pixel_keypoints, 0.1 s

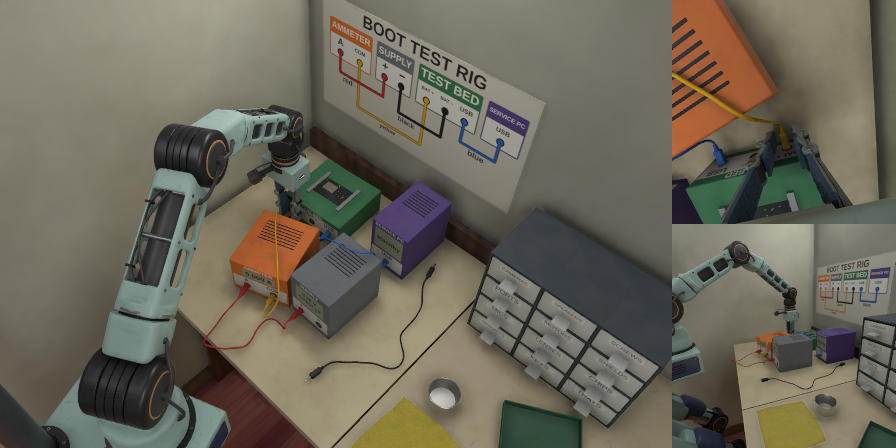R -113 -31 1474, -1 64 77, -76 -50 41, 28. Base. Camera 1902, 1 -64 -76

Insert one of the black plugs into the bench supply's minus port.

R451427496 B500500500
